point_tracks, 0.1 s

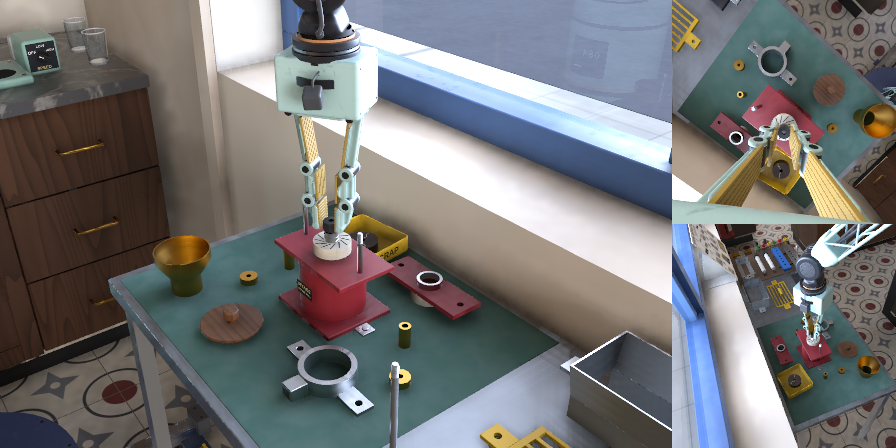R -7 -17 1062, 2 87 49, -93 -16 33, 22. Base. Camera 677, -2 -87 -49
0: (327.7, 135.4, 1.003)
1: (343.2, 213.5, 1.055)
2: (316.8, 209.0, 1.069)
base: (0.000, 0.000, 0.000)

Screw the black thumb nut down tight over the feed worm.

0: (327.8, 135.9, 1.003)
1: (335.0, 213.7, 1.056)
2: (324.9, 209.6, 1.068)
